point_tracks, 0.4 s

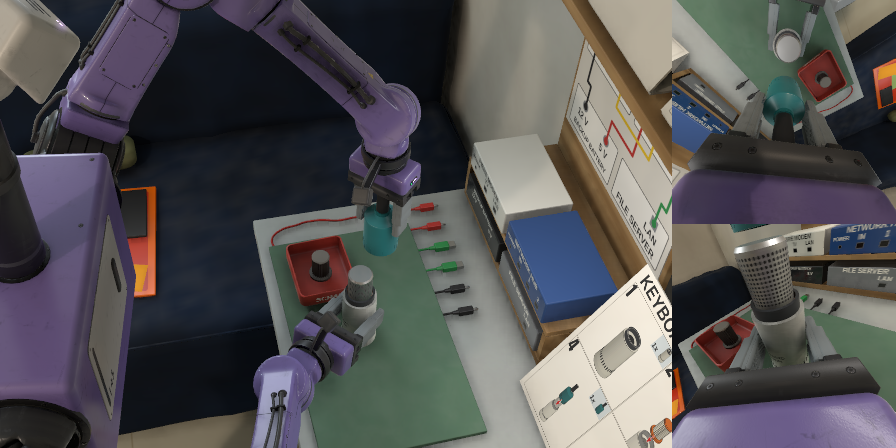R 39 138 1534, 55 -48 68, 83 43 -36, 55. L 69 -10 1447, -1 66 75, -83 -42 36, 53. Camera 1314, 1 -66 -75
0: (317.1, 351.1, 1.452)
1: (339.7, 297.9, 1.547)
2: (378.5, 319.2, 1.520)
10: (384.2, 160.1, 1.357)
11: (360.4, 206.1, 1.460)
12: (401.1, 226.4, 1.434)

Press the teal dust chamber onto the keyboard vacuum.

0: (317.0, 351.3, 1.451)
1: (342.1, 299.5, 1.545)
2: (375.9, 318.0, 1.522)
10: (369.8, 171.6, 1.317)
11: (347.4, 235.0, 1.399)
12: (385.9, 222.0, 1.416)
